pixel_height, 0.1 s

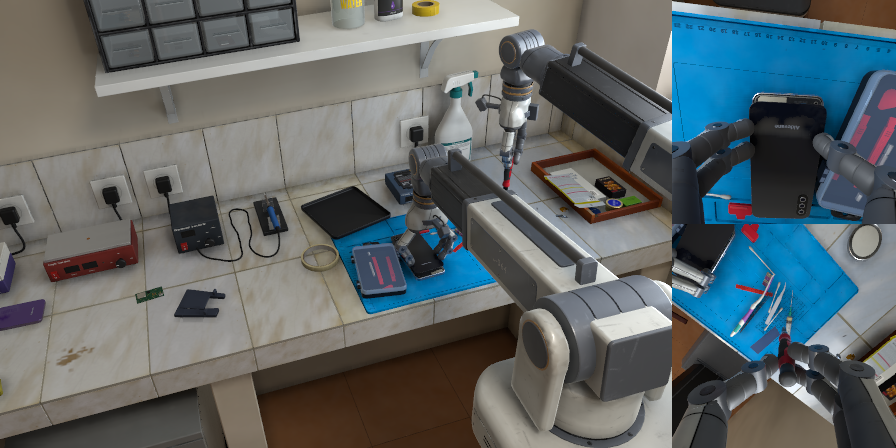R 334 683 1148, 1 100 -1, 48 0 88, 7, tips 0 -13 145, 12 12 147, -12 10 147. L 143 863 1048, 0 100 0, -94 0 -33, 52, tips 0 35 142, 12 -34 141, -12 -34 142. Camera 896, -4 59 81, 100 7 0

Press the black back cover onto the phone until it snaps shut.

R509158214500500500493t500505498i500494498m500497499 L425259028500500500485t500496499i500502500m500502500
